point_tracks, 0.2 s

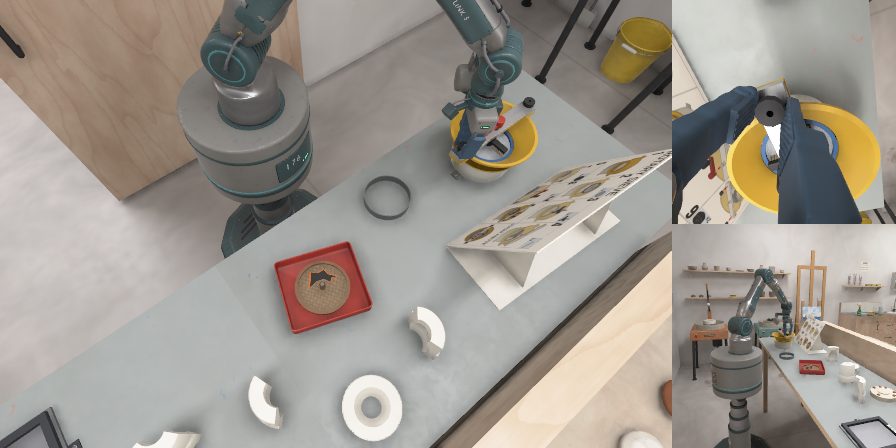R 303 -194 968, 0 45 89, -2 -89 45, 26. Base. Camera 928, 0 -45 -90
0: (478.0, 105.8, 0.861)
1: (463.6, 149.3, 0.958)
2: (460.4, 133.8, 0.978)
base: (0.000, 0.000, 0.000)

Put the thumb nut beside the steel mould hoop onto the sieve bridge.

0: (480.2, 107.3, 0.861)
1: (462.7, 145.4, 0.965)
2: (465.8, 139.5, 0.972)
